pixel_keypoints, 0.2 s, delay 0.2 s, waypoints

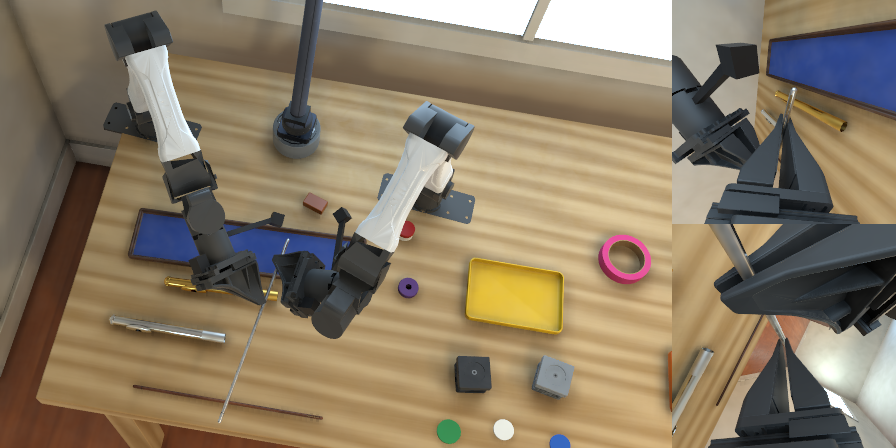R -134 130 1413, 37 92 10, 61 -16 -77, 5. L -102 64 1454, -84 -4 54, 45 50 74, 5. Camera 1466, 7 -45 -89

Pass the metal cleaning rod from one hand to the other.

R397515500418610503429607496 L499558500446555498440547501
